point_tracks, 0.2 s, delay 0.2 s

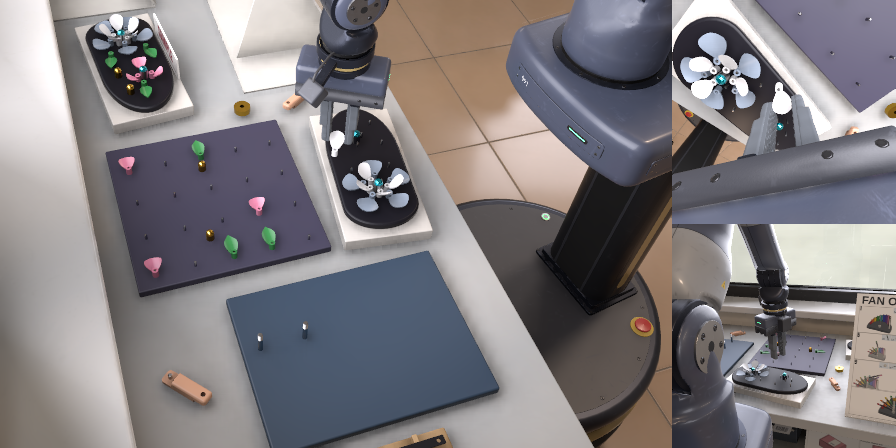R 3 -123 1039, -6 61 79, -98 -17 6, 19. Base. Camera 815, 7 -63 -77
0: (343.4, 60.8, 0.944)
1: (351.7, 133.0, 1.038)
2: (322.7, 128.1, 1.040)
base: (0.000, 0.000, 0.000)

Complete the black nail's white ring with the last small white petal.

0: (398.0, 76.7, 0.935)
1: (394.5, 147.7, 1.028)
2: (380.2, 142.7, 1.033)
